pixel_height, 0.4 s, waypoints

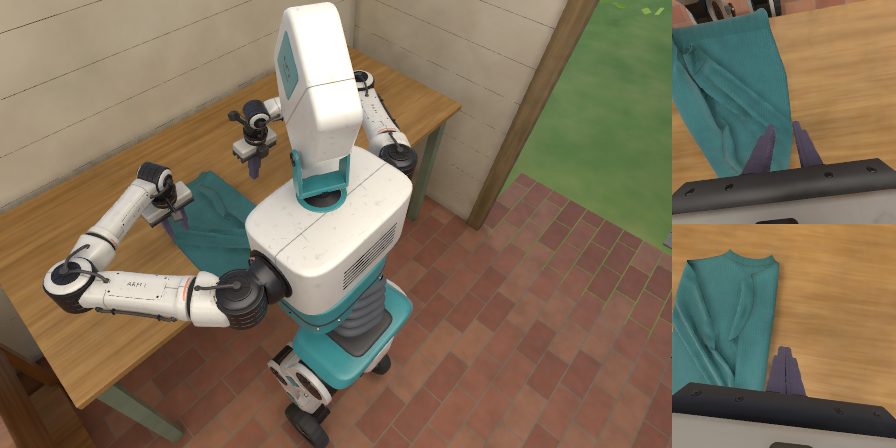R -245 944 920, -17 98 9, 69 5 72, 0. L -436 947 693, -10 99 13, -69 2 -72, 33. Base. Camera 1053, 2 79 61, 100 -2 0

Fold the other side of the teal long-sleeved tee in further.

R270192104492500486500 L158210083515499509505 B500500500
